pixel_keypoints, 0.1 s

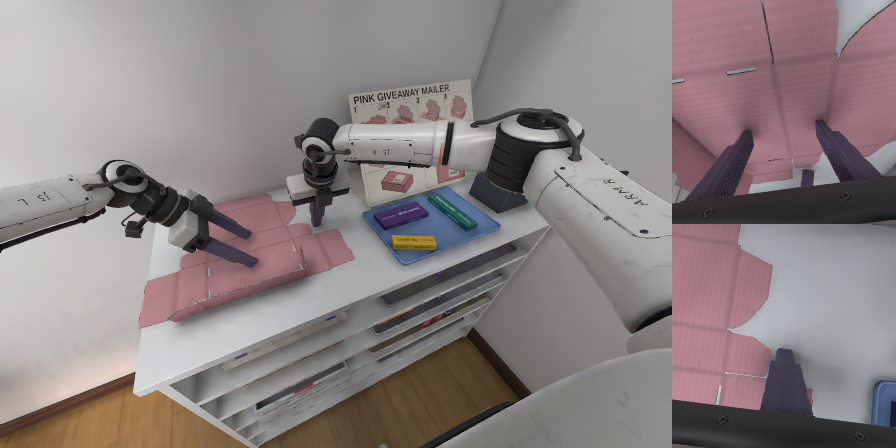R -52 -8 656, -11 53 84, 93 -25 28, 0. L -206 54 582, 54 45 71, -38 -62 69, 84. Base. Head -22 42. Camera 447, 0 -74 -67

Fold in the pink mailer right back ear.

R478452497473497497480494498 L367506517410516518417565514 B500500500
